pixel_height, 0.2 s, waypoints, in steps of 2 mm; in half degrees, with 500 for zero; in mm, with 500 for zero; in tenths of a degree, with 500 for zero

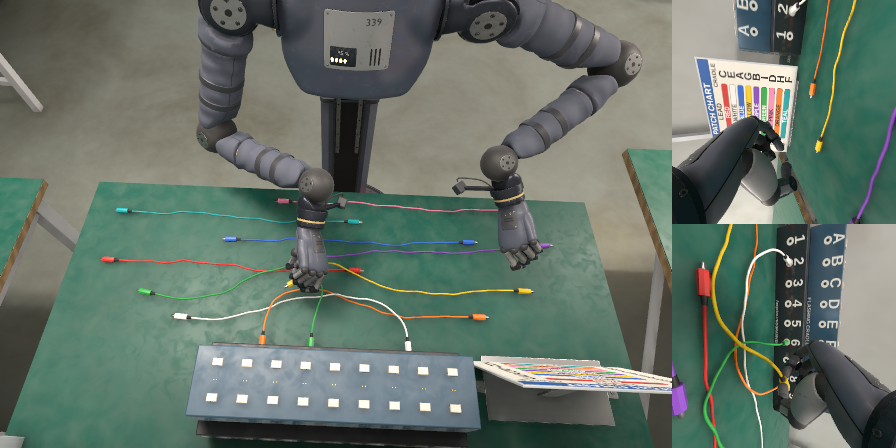R -77 880 340, -59 72 -37, 54 1 -84, 2, tips 18 35 106, 19 58 109, 7 46 62, -10 43 55, -22 42 50. L 433 851 397, 66 72 -21, 30 0 95, 9, tips 18 -30 106, 17 -65 108, 7 -43 74, -10 -41 66, -21 -39 60. Base. Camera 1760, 2 87 49, 100 -2 0

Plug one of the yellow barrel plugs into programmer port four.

R301286442501482499498t502514492i502485491m500500500r499499500l500500500 L524255454t501500500i500501500m500500499r500500499l500500500 B500500500
